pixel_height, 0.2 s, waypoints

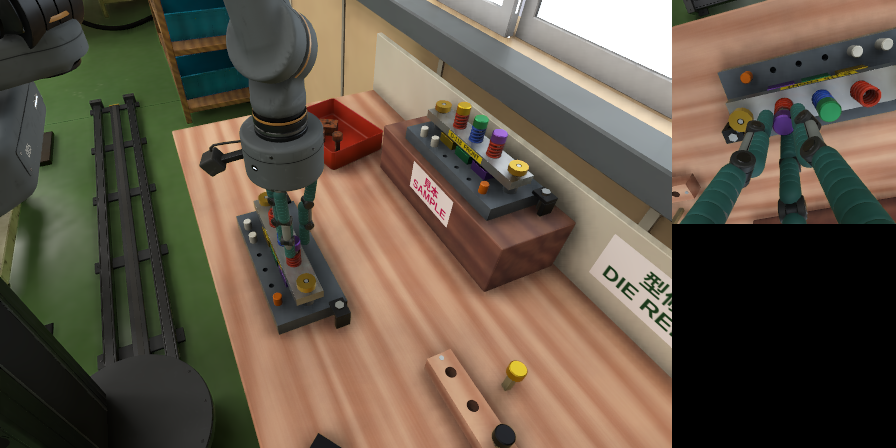R -63 467 436, 0 100 1, -80 0 60, 22. Base. Camera 580, 1 70 71, 100 -1 0

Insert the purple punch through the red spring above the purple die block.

R292243104500499500492 B500500500
